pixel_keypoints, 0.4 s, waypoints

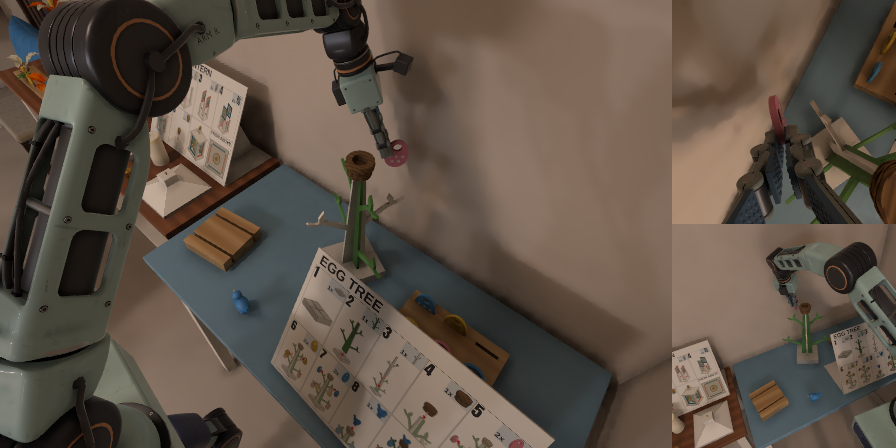R 100 -159 753, 37 61 70, 0 76 -65, 5. Base. Camera 780, 1 -65 -76

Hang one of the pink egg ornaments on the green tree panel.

R477337645497391634499398642 B500500500
